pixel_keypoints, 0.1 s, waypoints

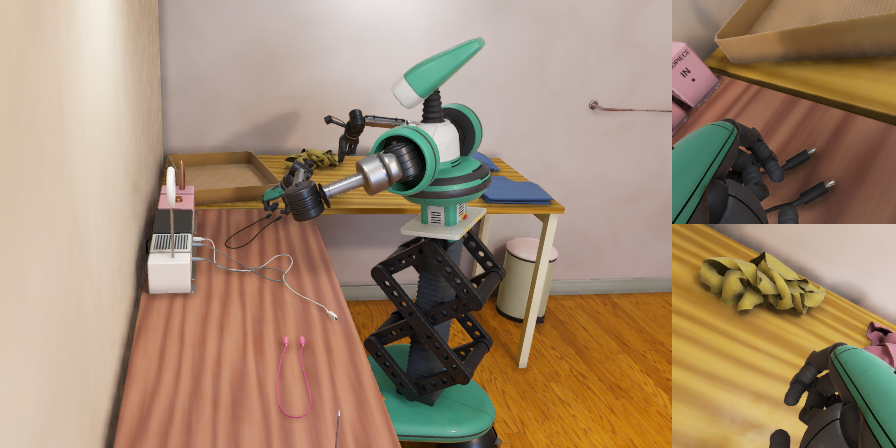R 14 -247 2579, -23 90 37, -2 -39 92, 12, tips 17 28 106, 18 66 108, 6 44 74, -10 40 66, -21 39 59. L -204 -35 2299, 0 85 53, 92 21 -33, 12, tips 17 -28 106, 18 -66 108, 6 -43 74, -10 -40 66, -21 -39 60. Base. Camera 893, 7 -92 -38

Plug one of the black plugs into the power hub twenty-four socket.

R510361500503405502502403498t500500500i499500500m500500500r500500500l500500499 L441441506445487506440485505t500500500m500500500r500500500l500500499 B500500500
